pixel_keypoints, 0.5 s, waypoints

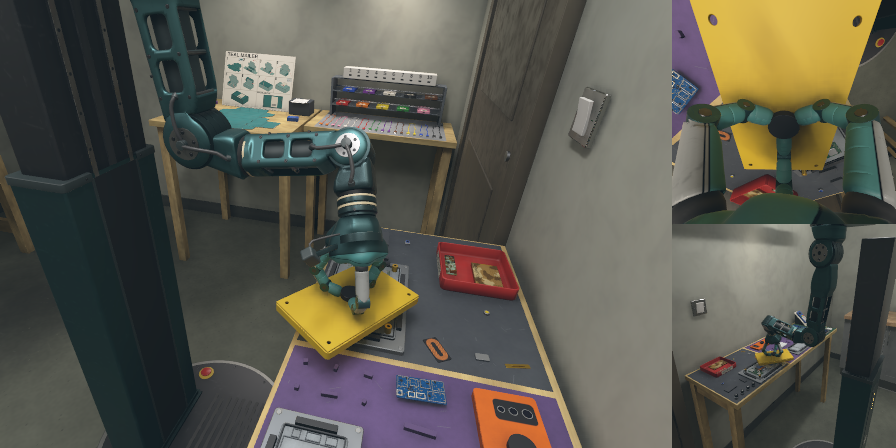R 24 127 620, -7 88 47, -20 -47 86, 28, tips 0 -22 135, 19 11 135, -19 11 135. Base. Camera 1305, 6 -88 -48

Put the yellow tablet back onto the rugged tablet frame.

R531499567529595578518579548t500509494i485491490m515491490 B500500500
